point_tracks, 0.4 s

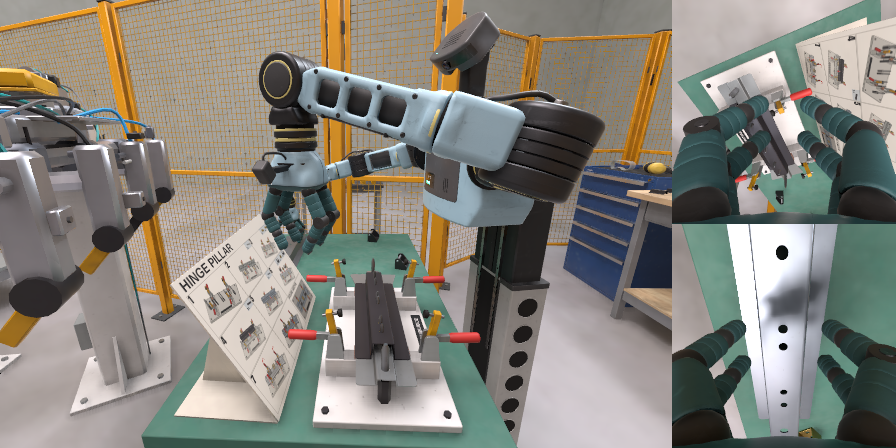R -189 59 1274, 2 96 29, 100 0 -8, 65, tips 19 -40 131, 19 41 131, -19 41 131, -19 -41 131. L -53 23 476, 2 96 29, -91 -11 40, 26, tips 19 22 131, 19 -21 131, -19 -21 131, -19 21 131. Base. Camera 487, -2 -96 -29
0: (287.3, 209.1, 1.239)
1: (279.0, 237.3, 1.277)
2: (299.3, 237.4, 1.270)
3: (0.019, -0.040, 0.131)
4: (0.019, 0.041, 0.131)
5: (-0.019, 0.041, 0.131)
6: (-0.019, -0.041, 0.131)
10: (296.1, 158.7, 0.441)
11: (287.6, 235.9, 0.486)
12: (313.7, 239.7, 0.467)
13: (0.019, 0.022, 0.131)
14: (0.019, -0.021, 0.131)
15: (-0.019, -0.021, 0.131)
16: (-0.019, 0.021, 0.131)
base: (0.000, 0.000, 0.000)

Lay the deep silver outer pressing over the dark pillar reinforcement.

0: (287.5, 211.4, 1.241)
1: (279.2, 239.4, 1.279)
2: (299.3, 239.6, 1.273)
4: (0.019, 0.040, 0.132)
5: (-0.019, 0.040, 0.132)
6: (-0.019, -0.040, 0.132)
10: (295.9, 158.7, 0.441)
11: (287.4, 235.9, 0.486)
12: (313.7, 239.7, 0.467)
